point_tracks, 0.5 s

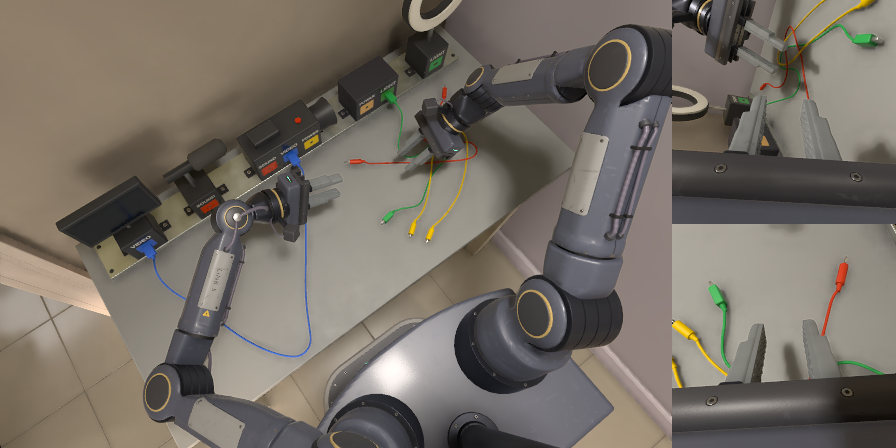R 159 -145 976, -58 50 64, -35 -87 35, 31. L -3 -78 908, 85 -31 43, -11 69 71, 29. Base. Camera 954, -4 -35 -94
0: (446.7, 122.9, 0.898)
1: (411.3, 167.1, 0.967)
2: (401.8, 148.3, 0.985)
10: (281.0, 202.1, 0.857)
11: (332.2, 194.3, 0.926)
12: (334.7, 176.3, 0.890)
base: (0.000, 0.000, 0.000)

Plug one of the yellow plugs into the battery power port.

0: (442.1, 132.3, 0.893)
1: (418.1, 184.1, 0.953)
2: (401.2, 168.9, 0.968)
10: (281.0, 202.1, 0.857)
11: (332.2, 194.3, 0.926)
12: (334.7, 176.2, 0.890)
